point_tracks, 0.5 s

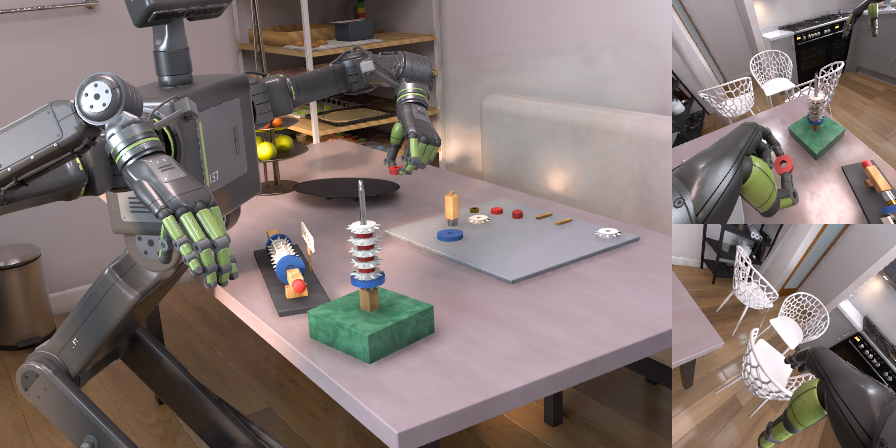R -172 48 1013, 8 95 30, 76 14 -64, 96, tips 15 -12 123, 21 106 124, 4 106 125, -13 107 122, -28 104 102. L 112 -90 1531, -32 94 13, -39 -25 88, 12, tips 17 -27 106, 17 -65 108, 7 -44 67, -10 -41 60, -21 -40 54. Base. Camera 604, -8 -95 -30
0: (181.3, 166.9, 0.976)
1: (164.8, 254.3, 1.050)
2: (226.4, 270.7, 0.976)
3: (0.015, -0.012, 0.123)
4: (0.021, 0.106, 0.124)
5: (0.004, 0.106, 0.125)
6: (-0.013, 0.107, 0.122)
7: (-0.028, 0.104, 0.102)
10: (417.1, 112.0, 1.516)
11: (391.5, 172.3, 1.545)
12: (399.5, 175.8, 1.517)
13: (0.017, -0.027, 0.106)
14: (0.017, -0.065, 0.108)
15: (0.007, -0.044, 0.067)
16: (-0.010, -0.041, 0.060)
17: (-0.021, -0.040, 0.054)
base: (0.000, 0.000, 0.000)

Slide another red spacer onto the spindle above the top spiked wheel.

0: (181.7, 167.9, 0.976)
1: (165.2, 255.2, 1.049)
2: (226.9, 271.7, 0.975)
10: (411.0, 96.6, 1.383)
11: (383.0, 160.6, 1.427)
12: (385.6, 164.7, 1.399)
13: (0.017, -0.028, 0.106)
14: (0.018, -0.061, 0.106)
17: (-0.022, -0.040, 0.053)
